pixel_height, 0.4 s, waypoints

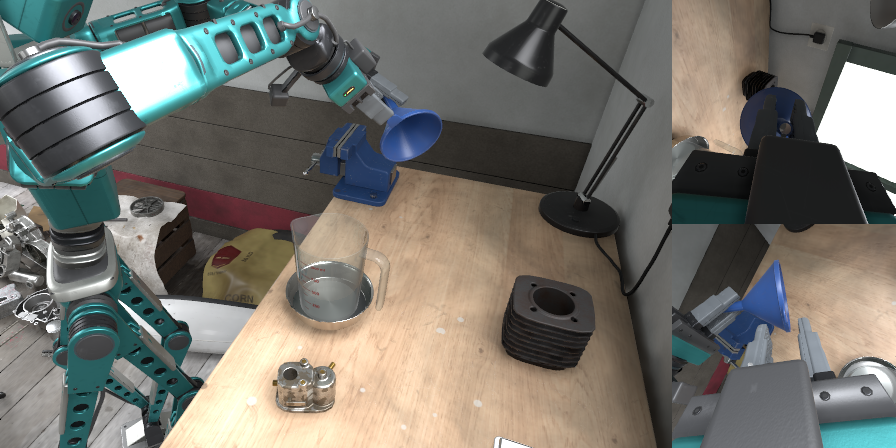R 70 274 697, 60 65 47, 35 31 -88, 31. L 119 324 835, 80 39 -45, 34 -92 -20, 18. Camera 600, 1 58 81, 100 -2 0

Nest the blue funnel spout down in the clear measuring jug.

R384112310501500500500 L395103275500500500493
